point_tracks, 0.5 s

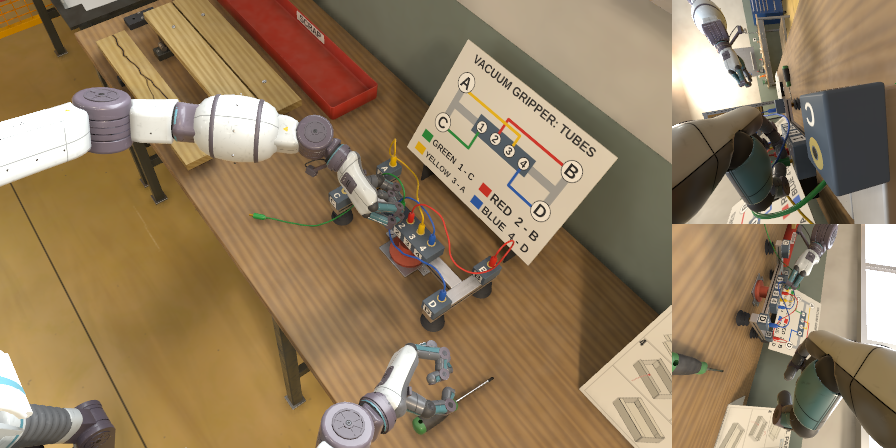R 206 275 1065, 91 20 35, 0 -87 49, 9, tips 24 37 133, 26 80 136, 9 54 92. L 153 -42 1367, 90 20 40, -10 -79 61, 0, tips 20 -45 133, 30 -72 136, 9 -56 80. Camera 1229, 0 -56 -83
0: (392.6, 372.3, 1.023)
1: (453.7, 388.6, 1.058)
2: (452.2, 372.0, 1.072)
3: (0.024, 0.037, 0.133)
4: (0.026, 0.080, 0.136)
5: (0.009, 0.054, 0.092)
10: (355.9, 192.8, 1.319)
11: (402.2, 201.0, 1.373)
12: (403.7, 207.8, 1.361)
13: (0.020, -0.045, 0.133)
14: (0.030, -0.072, 0.136)
15: (0.009, -0.056, 0.080)

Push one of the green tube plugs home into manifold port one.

0: (393.3, 372.4, 1.022)
1: (454.5, 388.7, 1.058)
2: (453.0, 372.1, 1.072)
3: (0.024, 0.038, 0.133)
4: (0.025, 0.080, 0.136)
10: (357.5, 191.2, 1.314)
11: (403.8, 197.8, 1.370)
12: (405.9, 207.4, 1.353)
13: (0.025, -0.038, 0.134)
14: (0.027, -0.078, 0.135)
15: (0.009, -0.054, 0.092)
